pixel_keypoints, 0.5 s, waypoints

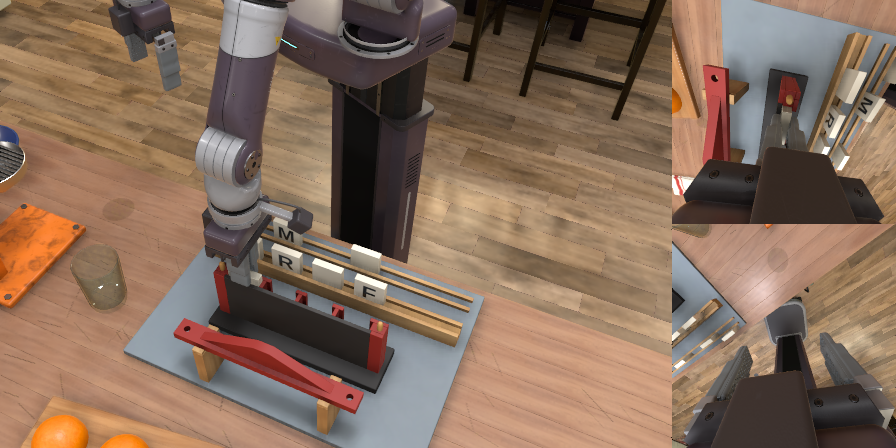R -294 -255 1087, -1 67 74, -66 -56 50, 94. L -132 68 963, -2 67 74, 41 -67 62, 11. Base. Camera 892, 1 -67 -74

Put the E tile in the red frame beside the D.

R304162500 L401484500417550507399589492 B500500500
